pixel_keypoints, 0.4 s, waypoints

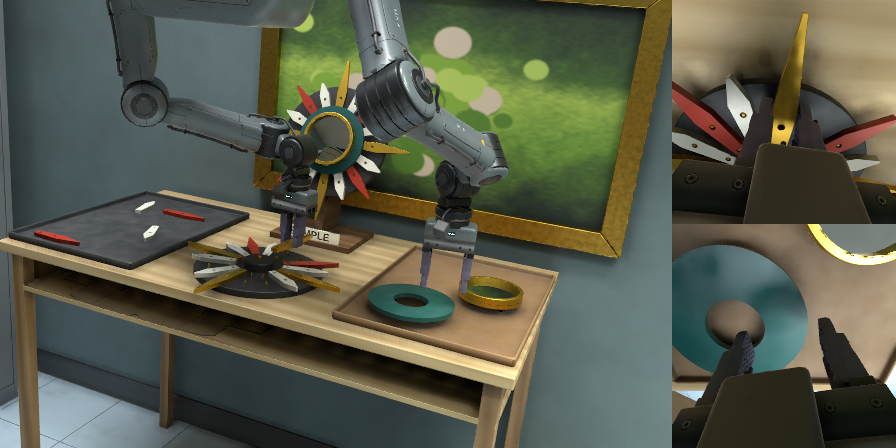R 209 114 1373, -9 96 28, 97 14 -18, 65. L -102 37 1631, -9 96 28, 85 22 -48, 23. Base. Camera 1358, 9 -95 -28

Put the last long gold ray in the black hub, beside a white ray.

R614498500584581500628591500 L459451500461529502450523499 B500500500
